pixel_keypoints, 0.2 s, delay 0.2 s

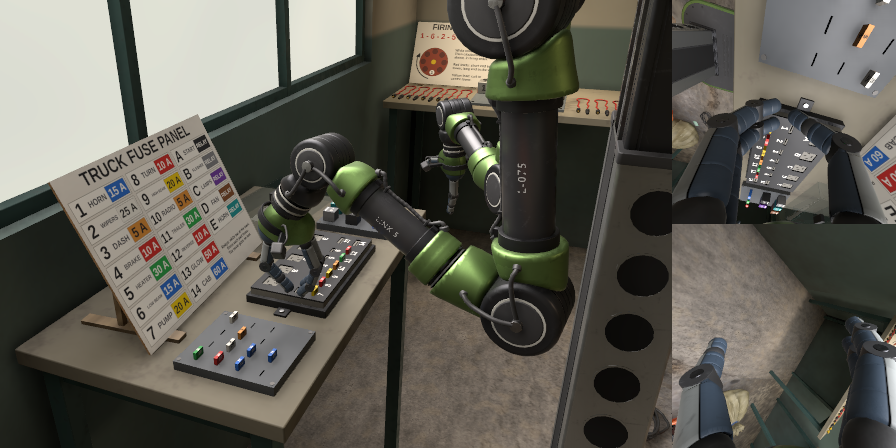R 283 -103 1620, -12 47 88, -31 -86 41, 126, tips 0 -75 146, 12 74 147, -12 74 147. L -67 100 988, 9 86 50, -98 -1 20, 8, tips 0 13 145, 12 -12 146, -12 -11 146. Base. Camera 572, 0 -91 -41

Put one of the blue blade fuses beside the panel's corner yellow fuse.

R615405500i500500500m500500500 L408538412419625432440618437t500501500i500499500m500499500 B500500500
